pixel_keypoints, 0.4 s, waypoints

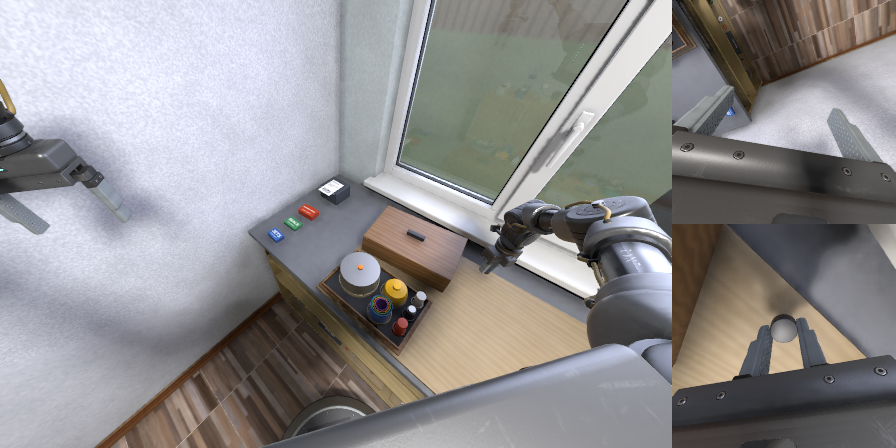R 569 167 840, 0 69 72, 98 -15 14, 30. L -413 -8 362, 0 69 72, -98 16 -15, 110. Base. Camera 777, 0 -69 -72

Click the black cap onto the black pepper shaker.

R665527401644559414649559409 L164389495197502497289483497 B500500500
